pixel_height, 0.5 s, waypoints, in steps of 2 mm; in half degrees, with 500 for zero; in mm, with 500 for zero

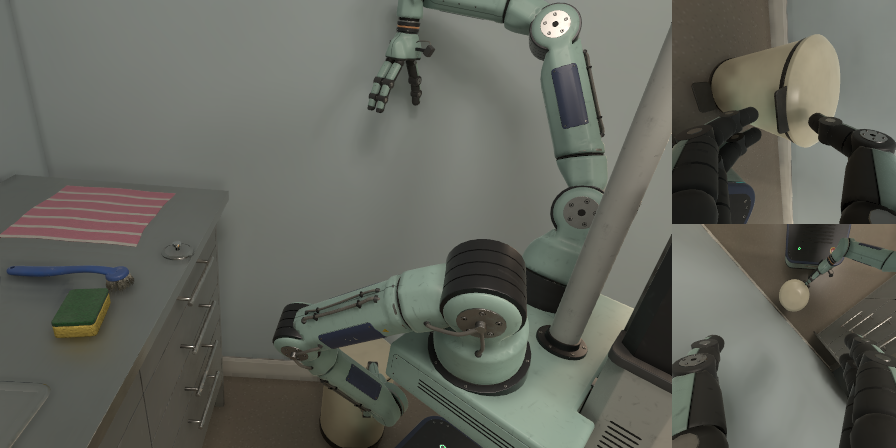R 192 236 1240, 0 100 0, -71 0 -71, 152, tips 0 -92 177, 15 90 178, -15 90 178. L 195 1062 975, -3 64 77, -2 -77 64, 65, tips 0 44 177, 15 -43 178, -15 -43 178. Camera 1442, 4 46 89, 100 -9 0

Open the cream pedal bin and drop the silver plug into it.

R396100603 L365382184500500500500t500500500i500499501m500499501
